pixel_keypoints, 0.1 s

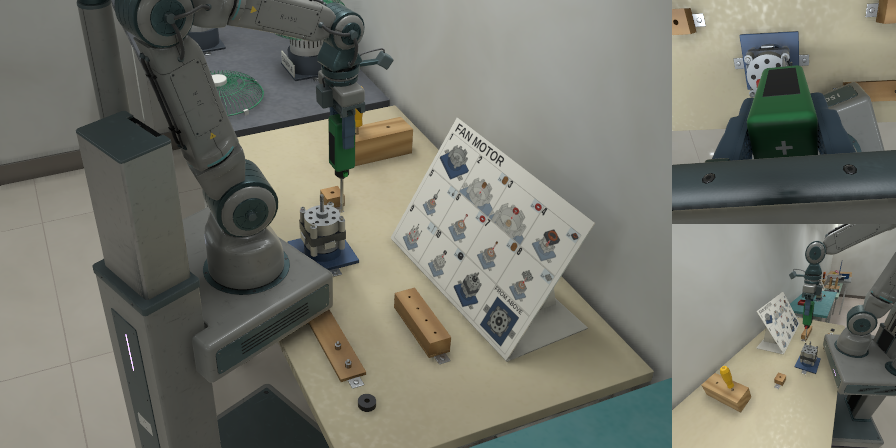R 13 -169 1610, 3 80 60, 41 54 -74, 42. Base. Camera 1112, -1 -81 -59

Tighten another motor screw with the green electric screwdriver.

R504284499500359497511378502 B500500500
